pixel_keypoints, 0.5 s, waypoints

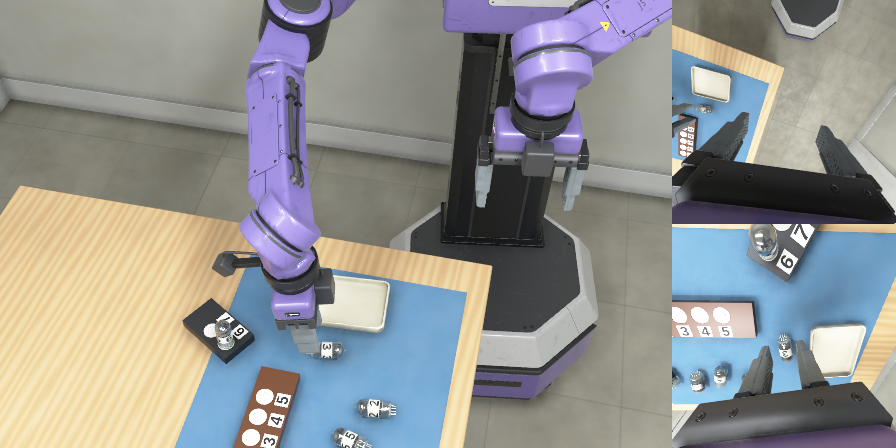R -36 142 1151, 14 65 75, 4 -76 65, 34. L 232 -36 1062, 3 65 76, 100 4 -8, 94. Camera 1019, -3 -65 -76

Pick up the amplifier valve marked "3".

R462606528475708526478659525 L700347500
